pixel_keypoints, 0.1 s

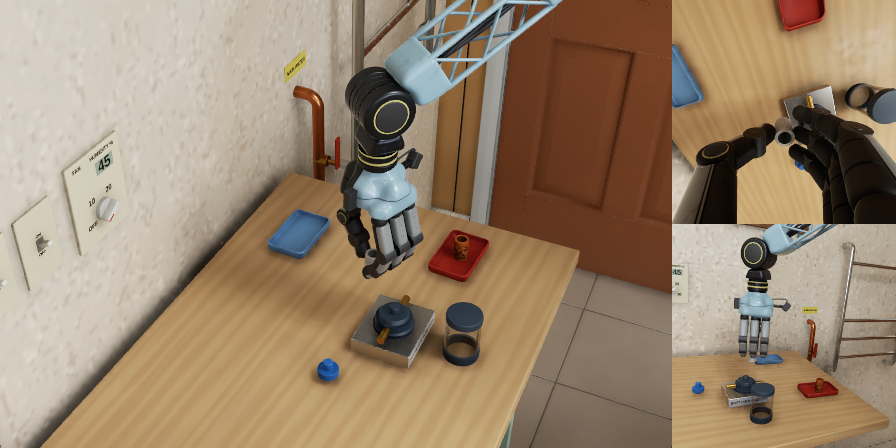R 61 46 1505, -1 79 61, 70 44 -56, 21, tips 0 -23 175, 30 19 177, 0 22 179, -30 18 177. Camera 1083, 0 -79 -61

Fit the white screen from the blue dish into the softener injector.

R556475478547562476560573481t500504499i500500500m500494499r500500500
